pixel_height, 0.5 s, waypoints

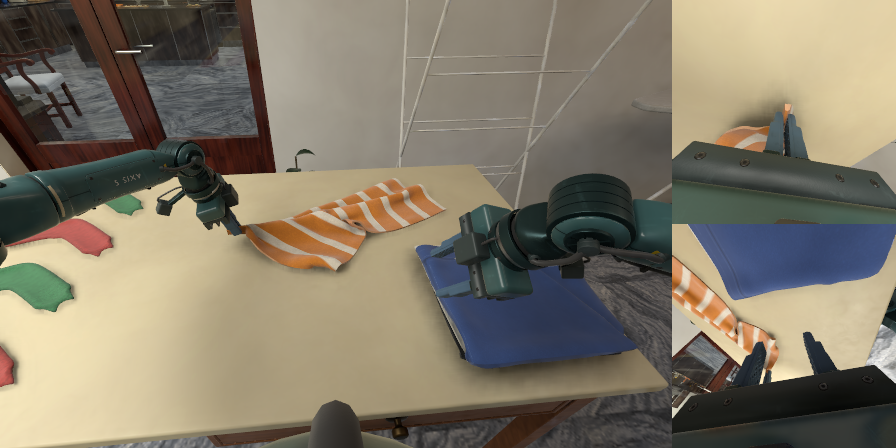R 165 351 303, -35 85 40, -1 42 -91, 53. L -231 449 518, 20 96 20, -24 -15 96, 4. Base. Head 0 40. Camera 649, 0 64 76, 100 0 0

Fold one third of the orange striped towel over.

R442271298 L235227201500500500497 B491556549 E500500
